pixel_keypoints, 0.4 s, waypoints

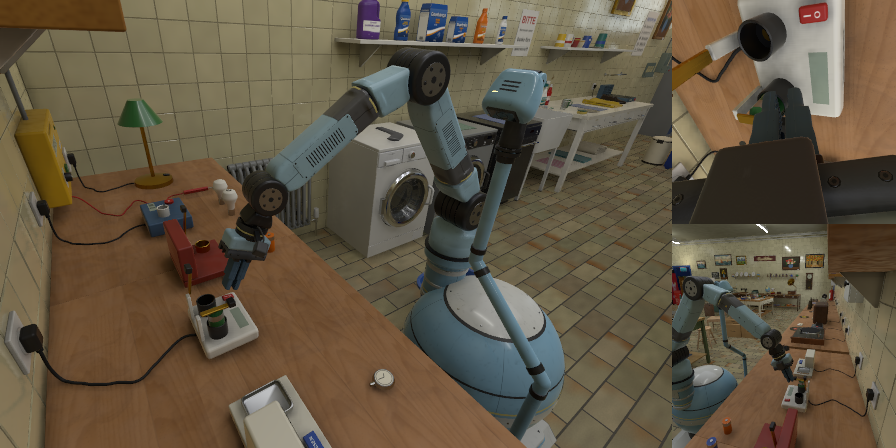R -239 133 777, -39 89 23, 72 14 68, 9. Camera 634, 4 -87 -49

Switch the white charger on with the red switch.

R401517563385583572393582562
